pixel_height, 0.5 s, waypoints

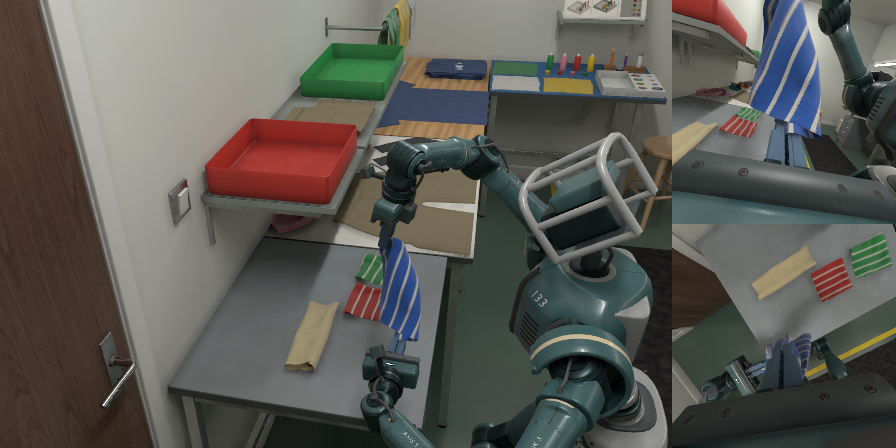R 88 716 1134, -18 98 11, 51 0 86, 3. L 117 898 1034, 28 -7 96, 96 -1 -28, 2. Base. Camera 1095, -1 51 86, 100 3 0

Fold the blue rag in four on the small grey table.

R386238367500492499499 L395330226459498511498 B500500500
